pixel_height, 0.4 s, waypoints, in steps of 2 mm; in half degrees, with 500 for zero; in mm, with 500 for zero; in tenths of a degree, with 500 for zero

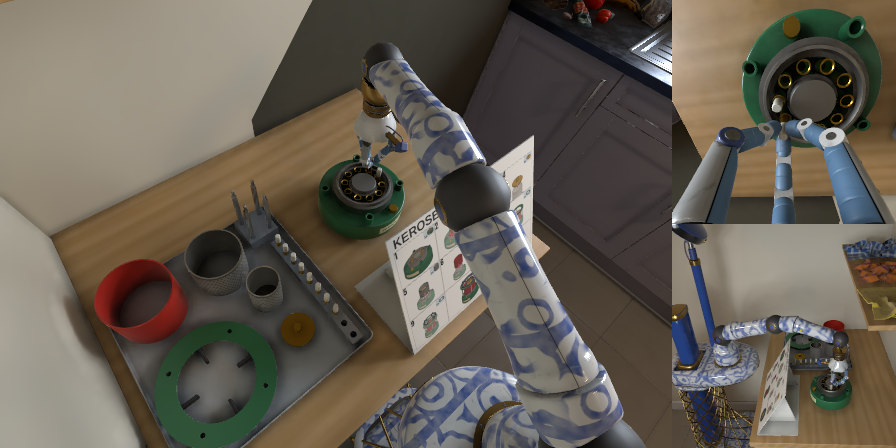R 119 656 608, 5 100 0, -100 5 -6, 6, tips 0 -12 146, 10 5 146, -10 5 146. Base. Camera 1636, 4 84 54, 100 -5 0

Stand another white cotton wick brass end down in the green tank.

R369161485500500500494t500509496i489492493m513493493 B500500500
